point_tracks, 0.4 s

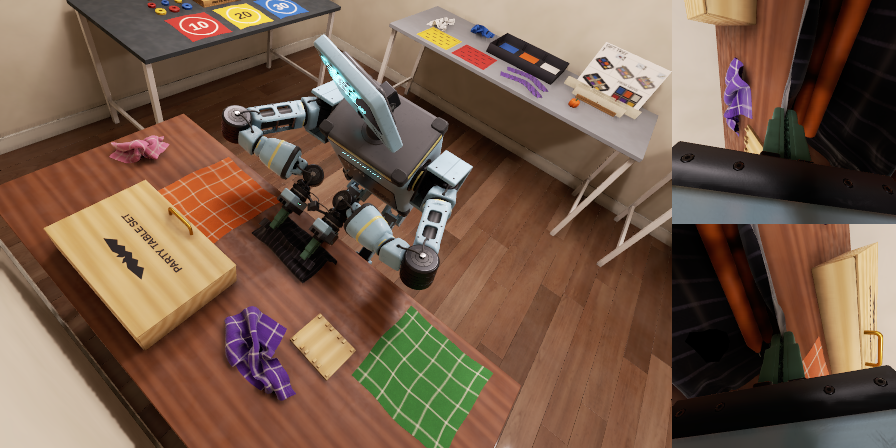R -203 4 1191, -62 78 -1, -29 -23 -93, 2. L -97 100 1140, -62 78 -1, 29 24 93, 3. Base. Camera 1005, 19 -62 -76
0: (296.2, 195.7, 1.192)
1: (275.1, 224.9, 1.202)
2: (272.1, 223.4, 1.181)
10: (327.9, 224.9, 1.141)
11: (305.6, 255.2, 1.151)
12: (302.9, 254.0, 1.129)
base: (0.000, 0.000, 0.000)

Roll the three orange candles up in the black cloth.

0: (296.2, 195.7, 1.192)
1: (276.7, 225.7, 1.213)
2: (270.4, 222.5, 1.170)
10: (327.9, 224.9, 1.141)
11: (306.7, 255.7, 1.160)
12: (301.6, 253.4, 1.119)
